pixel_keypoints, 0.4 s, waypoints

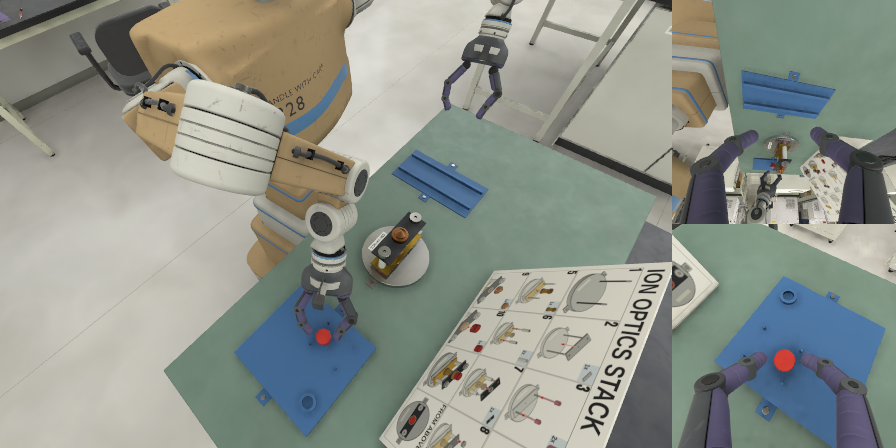R -25 205 588, -8 92 40, -98 -15 15, 39, tips 0 -28 146, 0 27 147. L 309 -278 735, -18 84 51, 89 36 -27, 60, tips 0 39 146, 0 -38 146. Base. Camera 663, -5 -53 -85

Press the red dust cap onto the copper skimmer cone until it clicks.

R489581503499662502473654501t500499500i500500500 L648243500645334499609319501t500500500i500500500 B500500500
